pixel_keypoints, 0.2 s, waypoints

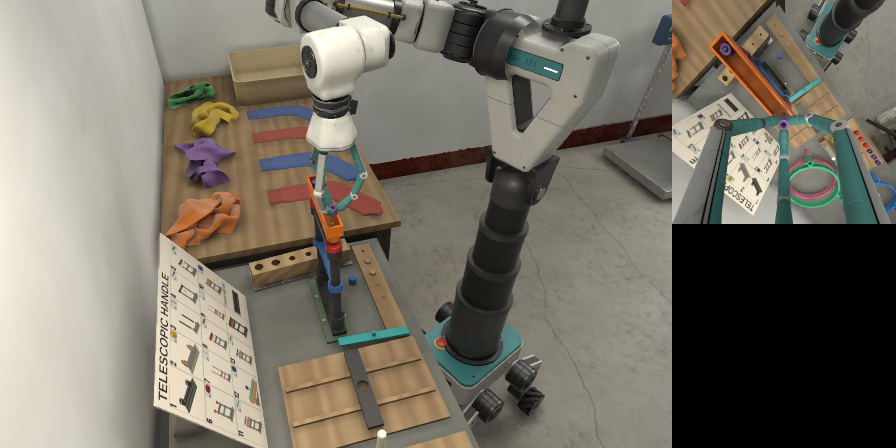R -5 -33 897, 1 74 67, 58 54 -61, 13, tips 0 -13 199, 11 6 199, -12 7 199. Base. Camera 951, -2 -76 -65

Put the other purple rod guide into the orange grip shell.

R495405511493477506499486515t500504499i494497498m506497498 B500501500
